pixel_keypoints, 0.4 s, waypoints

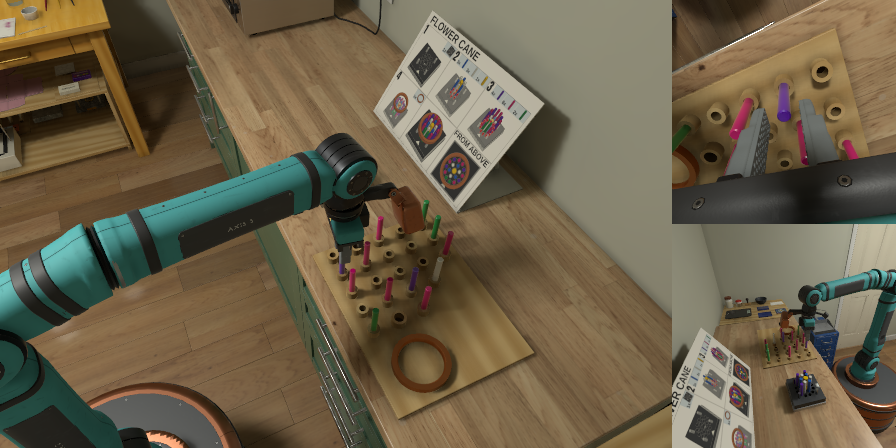R 13 51 947, 0 64 77, -24 -75 62, 28. Camera 861, 0 -64 -77

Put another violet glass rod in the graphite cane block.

R506477500507543509505532491
